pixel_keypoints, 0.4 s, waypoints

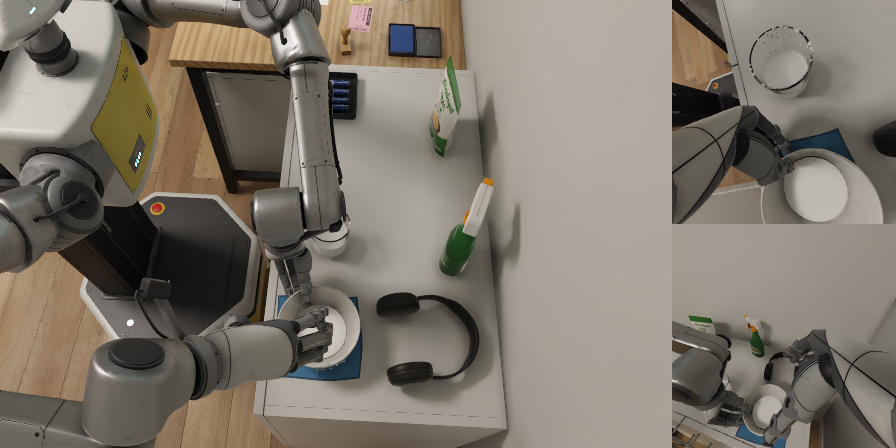R -80 125 691, 2 -8 100, 100 4 -2, 104, tips 9 -10 133, 25 113 134, 7 113 135, -12 113 132. L -56 133 975, 20 92 35, 21 31 -93, 0, tips 17 -43 133, 24 -60 134, 6 -59 135, -11 -59 131. Camera 976, 1 -46 -89

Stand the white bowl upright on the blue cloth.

R424681500t500500500m500500500r500500500 L454518500470609497468600503t500501500i500499500m500499500r500498500
